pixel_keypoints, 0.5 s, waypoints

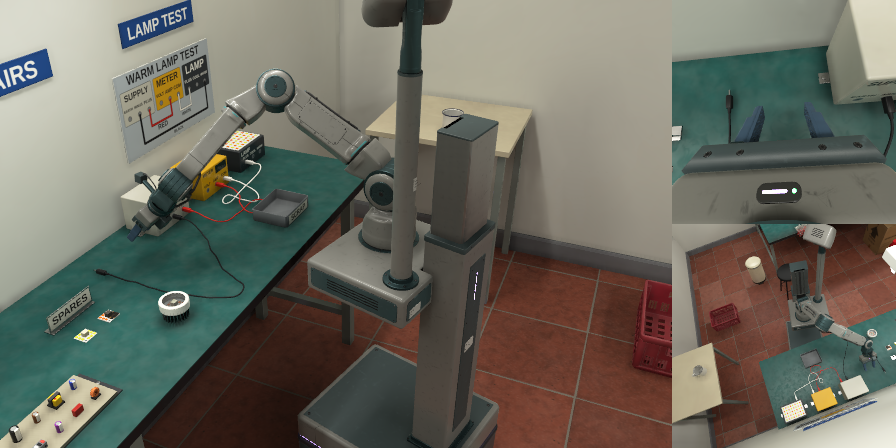R -538 19 1801, -59 53 61, 41 -46 79, 56. Base. Camera 1008, -1 -86 -51

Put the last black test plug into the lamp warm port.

R290508454262555455282533456 B500500500
